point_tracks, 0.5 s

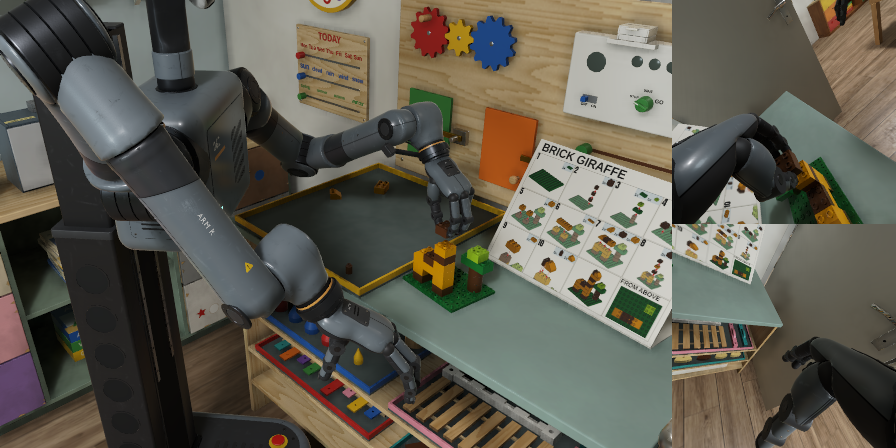R 43 212 871, 1 88 47, 99 4 -11, 96, tips 17 -13 122, 29 106 123, 6 107 125, -18 107 121. L 225 3 1270, 4 90 44, -56 -35 75, 25, tips 17 -27 123, 26 -69 124, 6 -69 125, -14 -42 56. Base. Camera 1464, -1 -89 -47
0: (367.1, 303.9, 0.815)
1: (325.0, 371.7, 0.877)
2: (407.8, 377.6, 0.864)
3: (0.017, -0.013, 0.122)
4: (0.029, 0.106, 0.123)
5: (0.006, 0.107, 0.125)
6: (-0.018, 0.107, 0.121)
10: (447.7, 169.7, 1.217)
11: (437.5, 220.8, 1.287)
12: (452.9, 228.5, 1.254)
13: (0.017, -0.027, 0.123)
14: (0.026, -0.069, 0.124)
15: (0.006, -0.069, 0.125)
16: (-0.014, -0.042, 0.056)
base: (0.000, 0.000, 0.000)

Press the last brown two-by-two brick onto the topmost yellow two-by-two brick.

0: (367.2, 303.5, 0.815)
1: (325.1, 371.3, 0.877)
2: (407.8, 377.2, 0.864)
10: (447.5, 175.9, 1.223)
11: (440.0, 227.8, 1.287)
12: (450.3, 233.0, 1.264)
13: (0.023, -0.066, 0.105)
14: (0.024, -0.049, 0.118)
15: (0.006, -0.047, 0.115)
16: (-0.013, -0.042, 0.056)
